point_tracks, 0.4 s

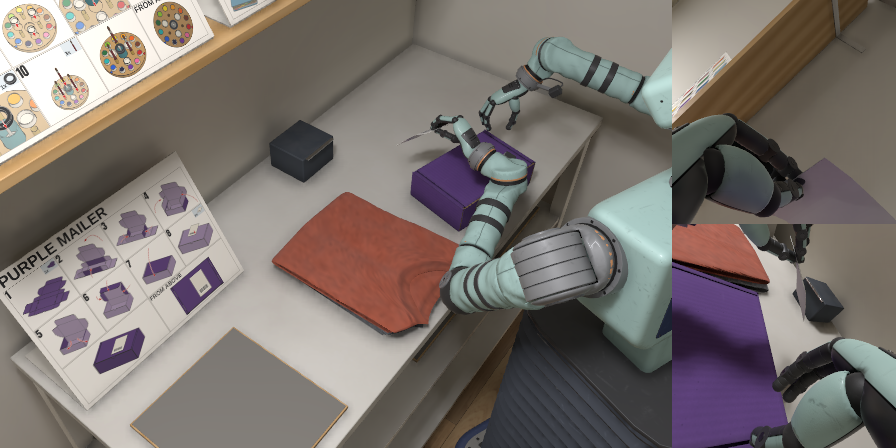R 388 -235 1621, 0 78 62, -100 -2 3, 34, tips 13 16 104, 18 63 105, 4 62 105. L 230 -214 1526, -63 -15 76, 32 85 43, 0, tips 11 -36 103, 19 -42 105, 3 -45 105. Base. Camera 1140, 0 -69 -72
0: (505.7, 78.4, 1.546)
1: (509.2, 124.8, 1.620)
2: (486.5, 124.3, 1.621)
3: (0.013, 0.016, 0.104)
4: (0.018, 0.063, 0.105)
5: (0.004, 0.062, 0.105)
10: (479.7, 130.4, 1.435)
11: (438.6, 131.8, 1.530)
12: (436.3, 123.7, 1.522)
13: (0.011, -0.036, 0.103)
14: (0.019, -0.042, 0.105)
15: (0.003, -0.045, 0.105)
base: (0.000, 0.000, 0.000)

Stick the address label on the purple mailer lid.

0: (505.6, 78.4, 1.546)
1: (509.1, 124.7, 1.620)
2: (486.4, 124.3, 1.621)
3: (0.013, 0.016, 0.105)
4: (0.018, 0.062, 0.105)
5: (0.004, 0.063, 0.105)
10: (523.4, 134.7, 1.423)
11: (480.8, 134.7, 1.521)
12: (478.9, 126.5, 1.513)
13: (0.017, -0.062, 0.089)
14: (0.015, -0.024, 0.095)
15: (0.004, -0.034, 0.099)
